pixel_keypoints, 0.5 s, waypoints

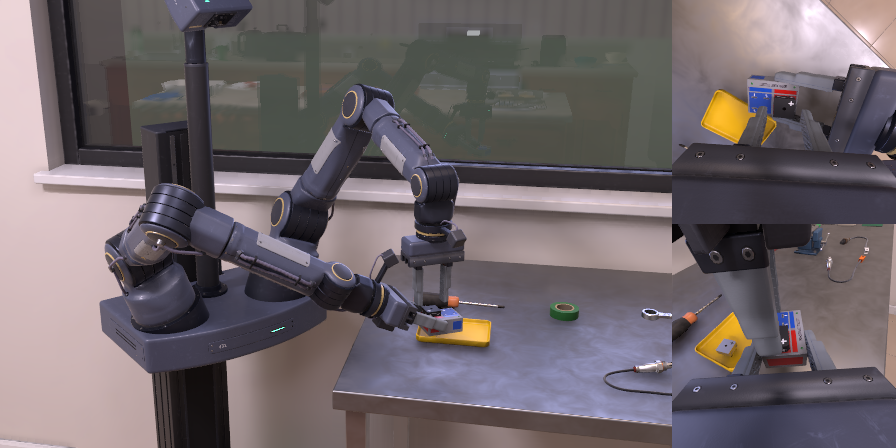R 187 182 1570, 87 31 38, 30 29 -91, 49. L 182 138 1566, 1 95 31, -95 10 -28, 42. Camera 744, -1 -95 -30

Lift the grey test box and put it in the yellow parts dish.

R554598531600616525611634532 L617485461
